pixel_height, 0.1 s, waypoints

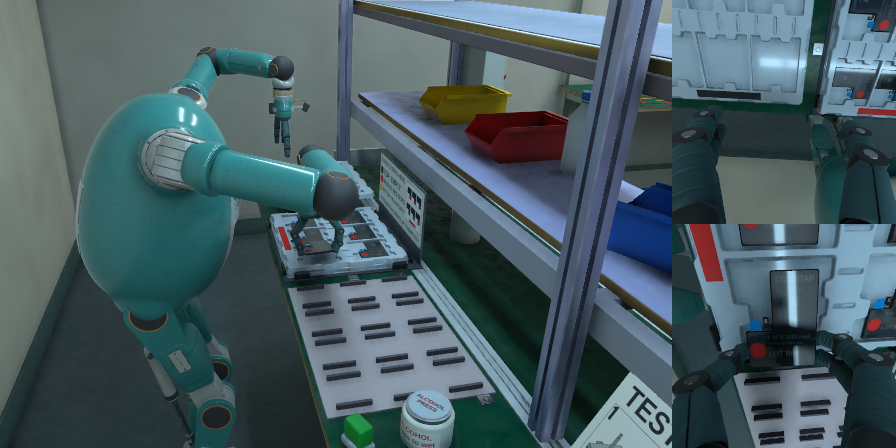R -35 648 1310, 7 100 -3, 97 -6 24, 71, tips 0 -46 145, 12 42 146, -12 41 146. L -155 498 1721, 0 100 1, 23 1 -97, 126, tips 0 76 146, 12 -74 147, -12 -74 147. Base. Camera 709, 1 40 91, 100 -1 0

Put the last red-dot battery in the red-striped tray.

R318248057497500494486t500509500i500493499m500492499 L283144211t500500500i500501500m500501500 B500499500
